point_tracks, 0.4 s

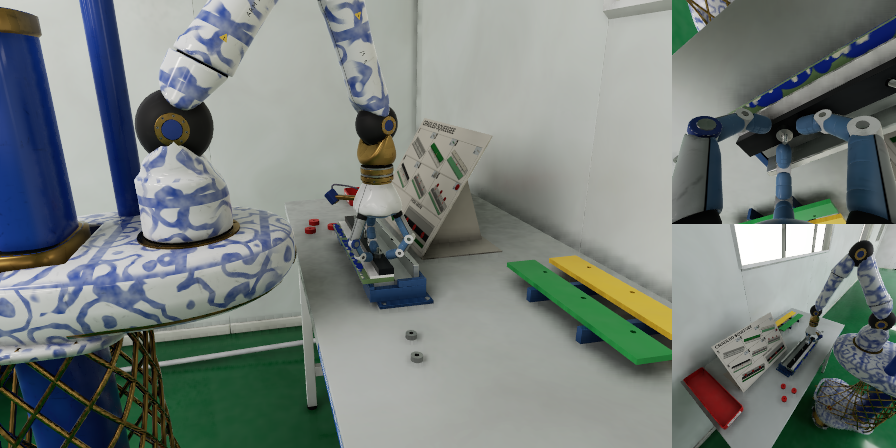R 80 63 918, 4 95 31, 77 -22 59, 31, tips 0 -24 133, 20 12 132, -20 12 132. Base. Camera 406, -4 -95 -30
0: (376.2, 195.5, 0.881)
1: (367.1, 259.7, 0.903)
2: (386.3, 252.7, 0.933)
3: (0.000, -0.024, 0.133)
4: (0.020, 0.012, 0.132)
5: (-0.020, 0.012, 0.132)
base: (0.000, 0.000, 0.000)

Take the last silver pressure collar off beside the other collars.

0: (376.2, 194.8, 0.881)
1: (369.7, 258.1, 0.907)
2: (383.8, 252.9, 0.929)
3: (0.000, -0.018, 0.133)
4: (0.014, 0.007, 0.133)
5: (-0.014, 0.008, 0.132)
